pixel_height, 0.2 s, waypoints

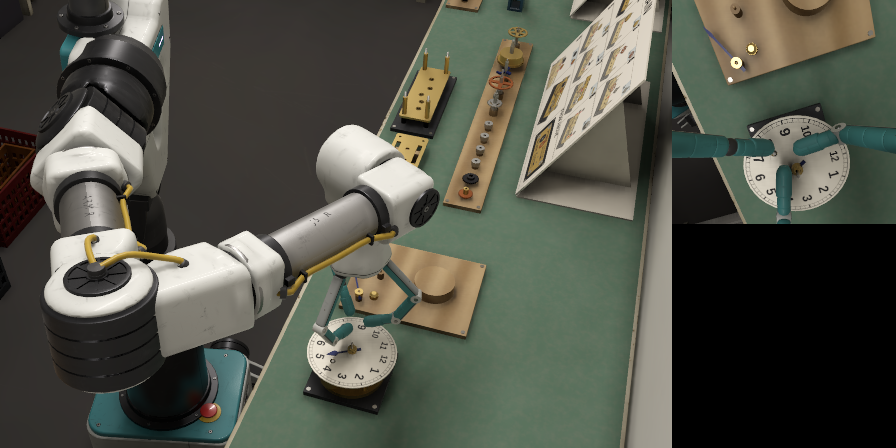R 28 932 787, 0 100 0, 41 -1 -91, 21, tips 0 -17 168, 14 8 168, -14 8 167. Camera 983, 0 68 73, 100 0 0

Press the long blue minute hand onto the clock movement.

R359292040501486501499t500500500i500500500m500500501
